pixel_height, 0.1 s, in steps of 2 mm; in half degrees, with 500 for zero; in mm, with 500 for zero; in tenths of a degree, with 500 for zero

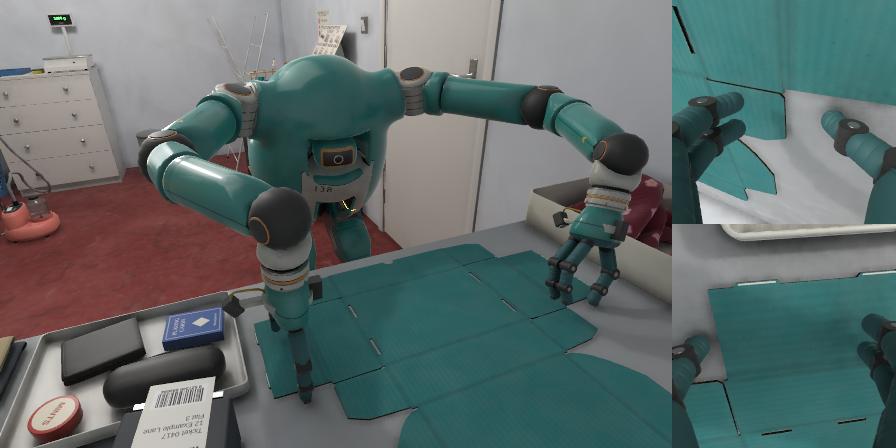R -82 435 439, -4 99 10, -33 -11 94, 115, tips 0 -67 146, 12 66 147, -12 66 147. L 386 428 544, -26 90 -34, 91 35 24, 58, tips 0 37 145, 12 -38 146, -12 -38 146. Base. Camera 1238, -2 46 89, 100 4 0

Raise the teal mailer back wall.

R291349400502500501501t500499500i500500500m500500500 L571292403500500501503t500503501i500500500m500500500 B500500500
